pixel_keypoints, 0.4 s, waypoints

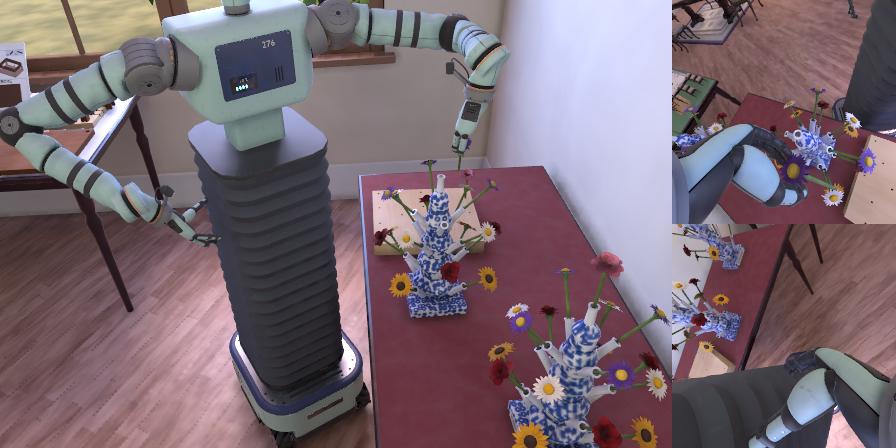R -312 -11 1341, 64 -30 70, 31 94 12, 81, tips 13 -10 103, 18 89 104, 3 90 105. L 292 -191 1237, 14 41 90, 35 -87 34, 35, tips 13 -14 105, 20 -63 105, 5 -62 105. Base. Camera 1781, -6 -80 -60

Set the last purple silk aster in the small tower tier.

R334514500t500500500 L641368388632394401631420405t501486498i499507499m500507498 B500500500
